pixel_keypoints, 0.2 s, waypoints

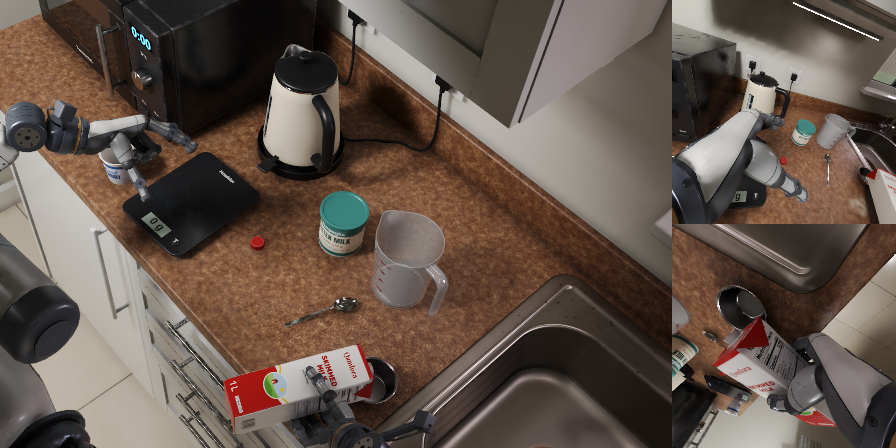R -37 255 1278, -50 -65 57, -4 68 73, 61, tips 15 11 124, 21 86 125, 4 87 125, -13 88 122, -27 88 110. L -273 -89 1322, 68 69 26, -52 70 -49, 96, tips 15 12 123, 23 -106 124, 6 -106 125, -10 -40 66, -21 -39 59. Camera 1248, 8 -61 -79

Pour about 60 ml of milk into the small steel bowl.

R514834500476725504475758495t501524496i500485499m500491499r500496500l500501499 L276337500t500500500i499500500m500500500r500500500l500500500
